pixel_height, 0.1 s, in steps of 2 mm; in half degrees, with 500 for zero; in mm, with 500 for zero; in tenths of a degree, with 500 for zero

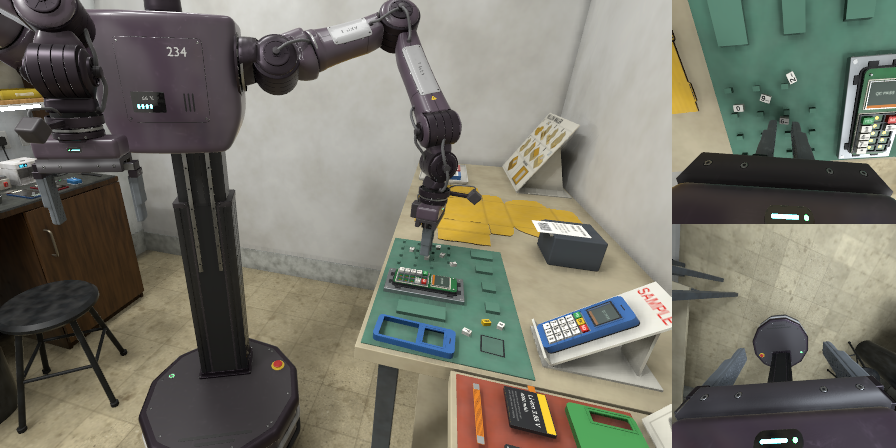R -370 218 525, 0 100 0, -99 0 -16, 110. L 227 394 770, 0 100 0, -43 0 -90, 20. Base. Camera 1276, 1 40 92, 100 -2 0

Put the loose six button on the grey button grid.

R099213529500500500500 L425248439500501499500 B500500500
